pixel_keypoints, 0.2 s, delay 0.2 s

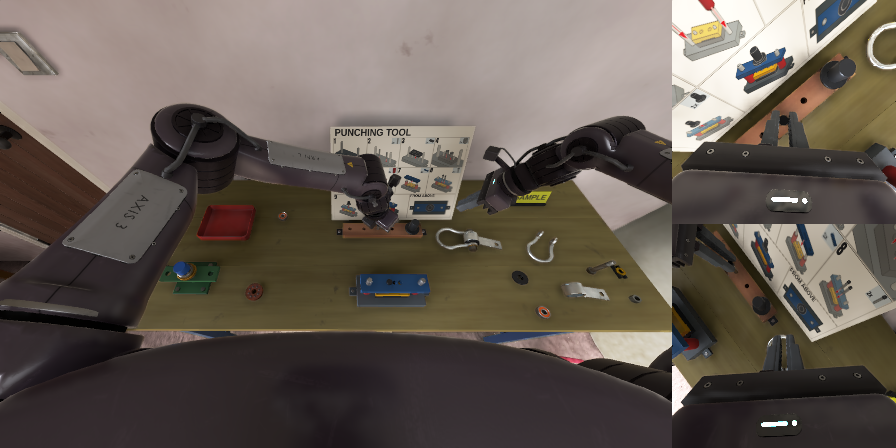R 355 -53 625, -35 30 89, 53 -71 46, 7. L 139 -5 705, 27 27 92, 70 60 -38, 13. Base. Head 0 57. Camera 652, 0 -54 -84

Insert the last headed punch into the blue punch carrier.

R669441500624477497626465503 L541471437548496449543489443 B500500500 E501499
